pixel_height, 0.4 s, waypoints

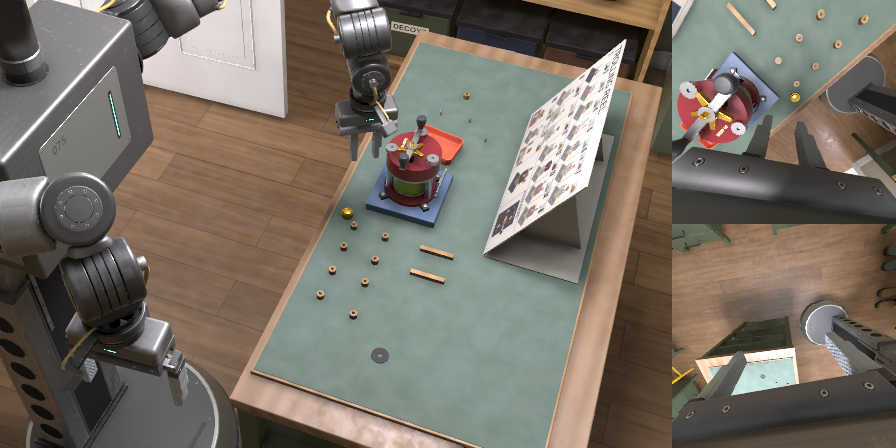R -233 960 570, 0 100 0, -96 0 27, 110. L 74 1226 1245, 0 100 0, -98 0 -21, 32. Base. Camera 1418, 1 76 65, 100 -2 0

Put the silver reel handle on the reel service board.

R134381458 L407123247500563500500 B500500500
